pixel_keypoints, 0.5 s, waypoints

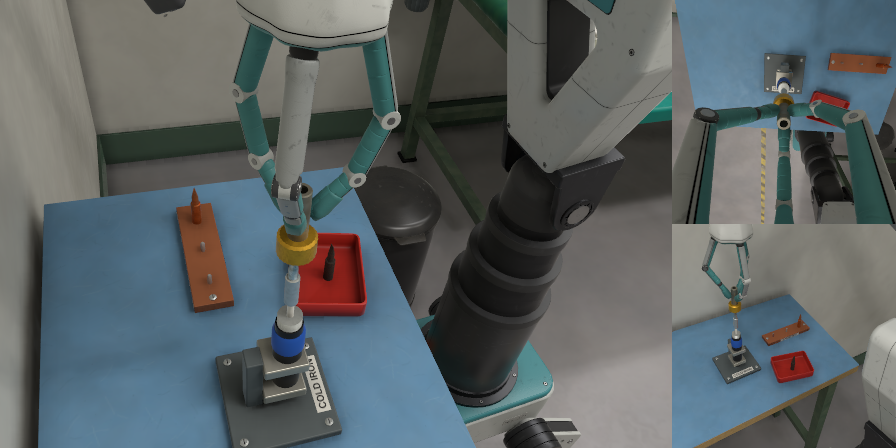R -25 -11 429, -10 69 71, 16 -70 70, 10, tips 0 -12 198, 10 6 199, -10 6 199. Camera 565, 10 -70 -71

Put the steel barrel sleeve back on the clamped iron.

R470332574457544569462515550t500508497i488493495m513492494
